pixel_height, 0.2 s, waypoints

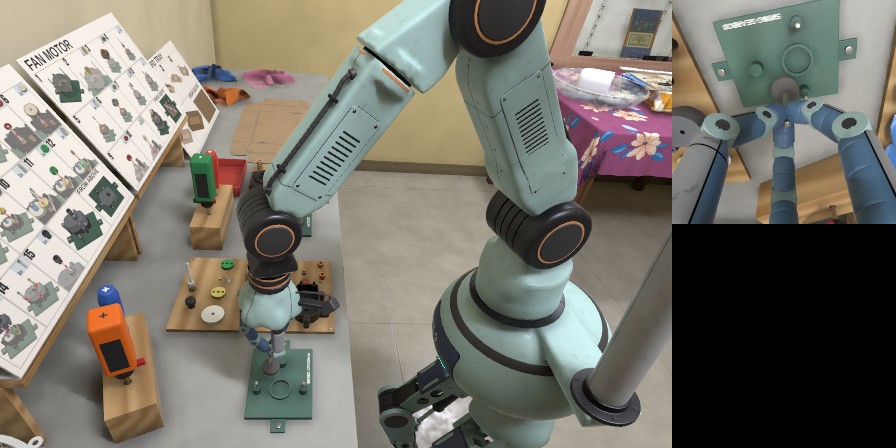R -63 574 425, -1 100 0, -61 0 -79, 0, tips 0 -6 146, 8 4 146, -8 4 146. Base. Camera 671, 5 60 80, 100 -8 0

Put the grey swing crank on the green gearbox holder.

R277359085499500499499t500510494i487493492m513492491
